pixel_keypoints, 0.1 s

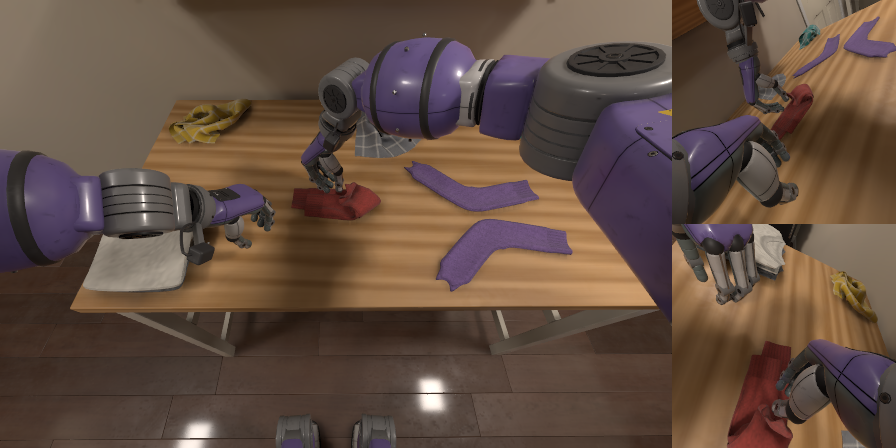R -7 -82 600, 35 64 68, -83 -13 55, 13, tips 15 33 124, 21 61 126, 4 61 125, -13 61 122. L -150 17 518, 1 54 84, -57 69 -44, 32, tips 15 -23 124, 21 -70 125, 4 -70 125, -13 -70 121. Base. Head 0 57. Camera 1308, 0 -54 -84

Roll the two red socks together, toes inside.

R480366462502439484491436475t500499500i500500500r500500500 L400452500t500500500i500500500m500500500 B500500500 E500500
